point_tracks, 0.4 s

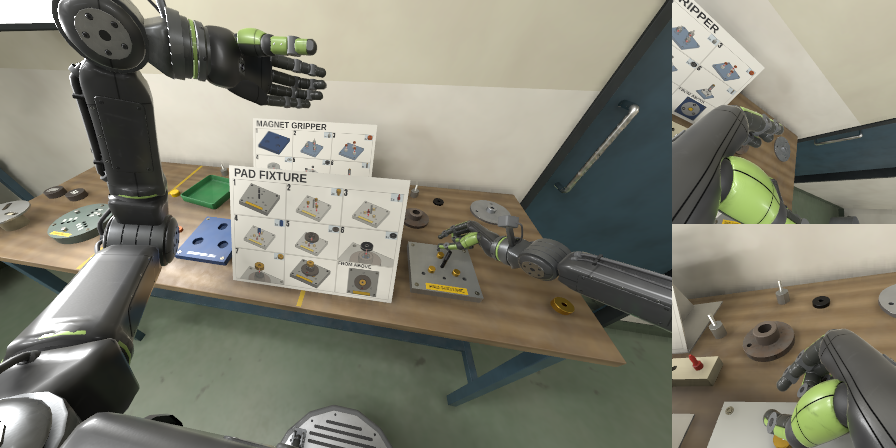R 302 47 634, -69 29 66, 35 -66 66, 11, tips 15 29 125, 15 65 126, 6 44 73, -10 40 65, -22 39 59. L -32 -227 319, 99 10 -1, -4 32 -95, 96, tips 15 12 123, 21 -106 124, 4 -106 125, -13 -107 122, -28 -104 102. Base. Head 10 44. Camera 1431, 0 -72 -69
0: (490.6, 227.9, 0.555)
1: (441.6, 243.7, 0.624)
2: (442.0, 235.9, 0.644)
3: (0.015, 0.029, 0.125)
4: (0.015, 0.065, 0.126)
5: (0.006, 0.044, 0.073)
6: (-0.010, 0.040, 0.065)
7: (-0.022, 0.039, 0.059)
10: (229.5, 55.7, 0.321)
11: (306.1, 46.5, 0.264)
12: (317.5, 75.8, 0.374)
13: (0.015, 0.012, 0.123)
14: (0.021, -0.106, 0.124)
15: (0.004, -0.106, 0.125)
16: (-0.013, -0.107, 0.122)
17: (-0.028, -0.104, 0.102)
base: (0.000, 0.000, 0.000)
head: (0.175, 0.760)

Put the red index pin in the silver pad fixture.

0: (474.9, 217.0, 0.581)
1: (430.4, 236.3, 0.643)
2: (429.8, 228.9, 0.664)
3: (0.015, 0.029, 0.124)
5: (0.006, 0.043, 0.074)
6: (-0.010, 0.040, 0.066)
7: (-0.021, 0.039, 0.059)
10: (229.8, 56.1, 0.321)
11: (306.2, 46.9, 0.265)
12: (317.6, 76.0, 0.375)
